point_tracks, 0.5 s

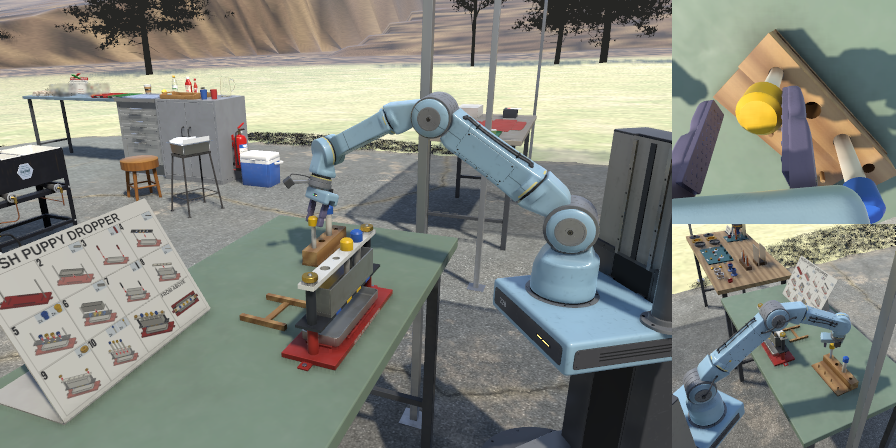R -72 -17 1459, -26 96 12, -58 -26 77, 44. Camera 596, -2 -94 -33
0: (320.4, 175.9, 1.444)
1: (315.9, 219.9, 1.434)
2: (303.5, 214.3, 1.483)

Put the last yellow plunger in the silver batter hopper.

0: (320.4, 175.8, 1.444)
1: (313.4, 218.7, 1.444)
2: (305.9, 215.2, 1.474)
